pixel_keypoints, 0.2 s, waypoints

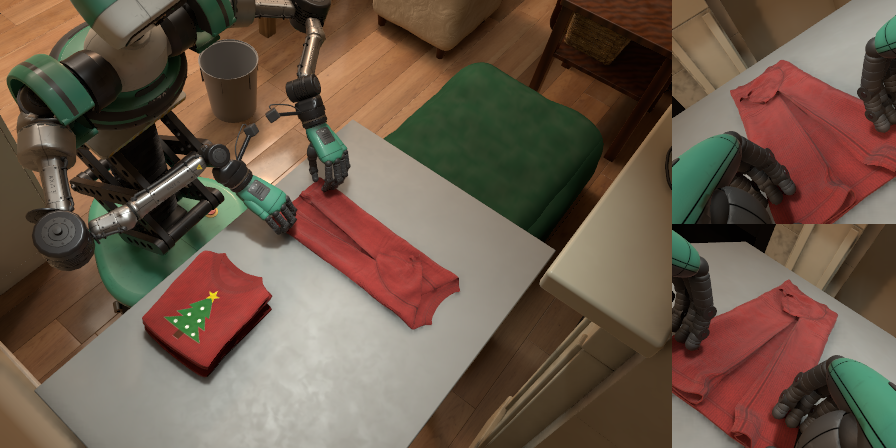R -125 -20 1390, 16 47 87, 84 39 -37, 24, tips 15 27 124, 21 66 125, 4 67 125, -13 67 122, -28 69 109. L -35 -101 1448, -10 73 67, -66 -56 51, 25, tips 15 -27 124, 21 -66 125, 4 -66 126, -13 -68 122, -27 -70 109. Base. Camera 1952, 5 -56 -83

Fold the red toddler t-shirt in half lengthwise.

R431445503436480503453493501t500500500i500500500m500500500r500500500l500500500 L489376502479431500489444503t500500501i500500500m500500500r500500500l500500500 B500500500
